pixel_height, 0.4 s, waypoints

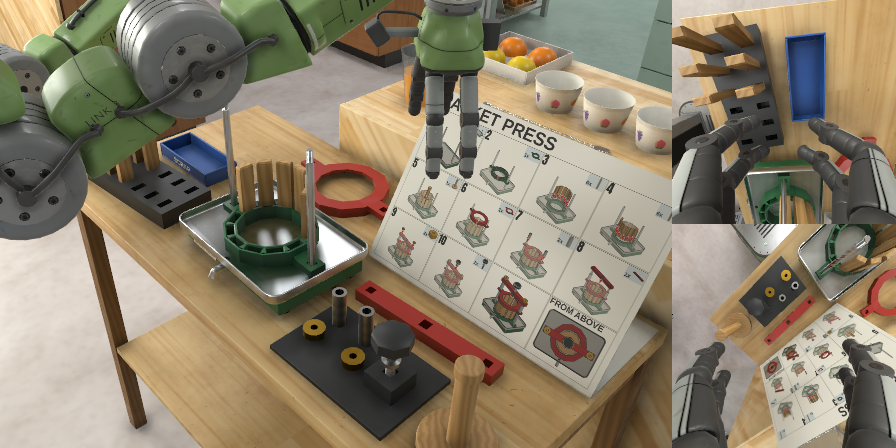R 122 384 721, 0 100 0, -4 -1 100, 126, tips 18 -74 147, 18 74 147, -18 74 147, -18 -74 147. L -283 570 1153, 1 100 0, 82 0 57, 53, tips 18 34 147, 18 -34 147, -18 -24 147, -18 24 146. Base. Camera 728, 0 58 81, 100 -1 0

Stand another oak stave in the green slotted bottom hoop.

R438132344500500500500m500500500 L141113142500476501501i500499500m500500500r500500500 B500500500
